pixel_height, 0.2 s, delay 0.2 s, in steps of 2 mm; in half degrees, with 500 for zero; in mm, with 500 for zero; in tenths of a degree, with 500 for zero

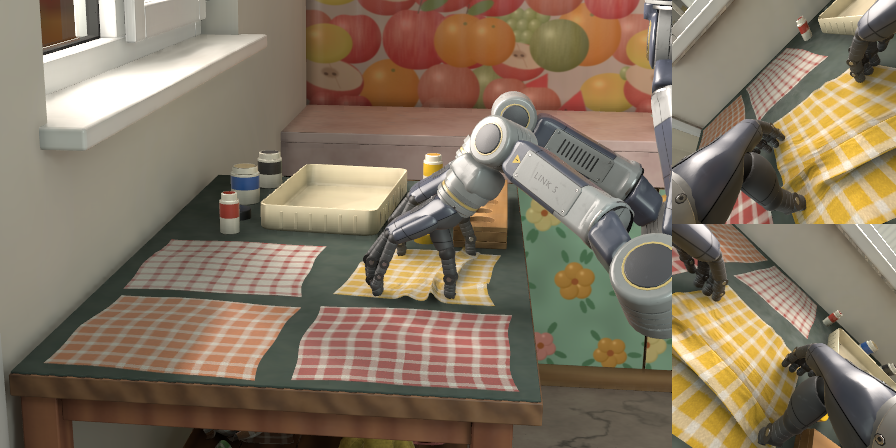R 148 484 1649, -2 100 1, -100 -2 8, 90, tips 16 -13 122, 22 92 125, 4 92 125, -13 93 122, -28 94 107. L 108 483 1461, -2 100 1, 96 2 -27, 84, tips 15 3 124, 20 -98 125, 4 -94 125, -13 -91 123, -29 -91 109. Base. Camera 1278, 0 26 97, 100 0 0

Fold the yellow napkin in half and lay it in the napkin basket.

R430248396500500500461t500532503i499487500m500494500r500493500l500494502 L413285397500500500498t500498500i501503501m500499500r501497499l501495497 B500500500
